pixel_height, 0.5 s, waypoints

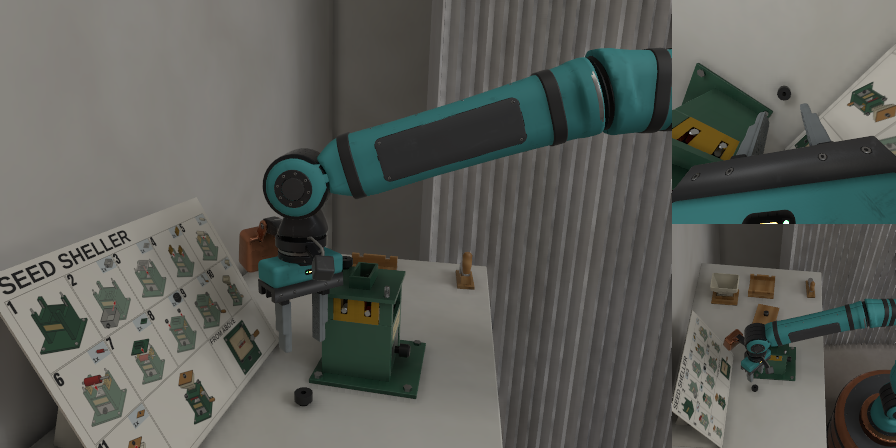R -46 339 655, 0 100 0, -81 0 -58, 45. Camera 446, 0 25 97, 100 -1 0

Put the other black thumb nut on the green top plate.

R302393016500488500500
